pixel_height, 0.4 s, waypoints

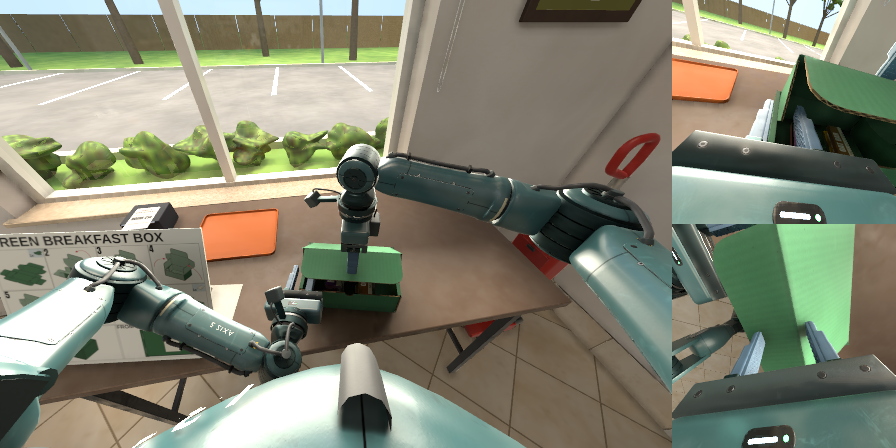R 36 379 317, 0 100 -1, 9 1 100, 58. L -78 451 327, 8 12 99, 100 -1 -8, 30. Base. Head 5 42. Camera 569, 0 67 74, 100 0 0

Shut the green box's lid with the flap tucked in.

R352255190500500500499 L281271138476513542500 B500500500
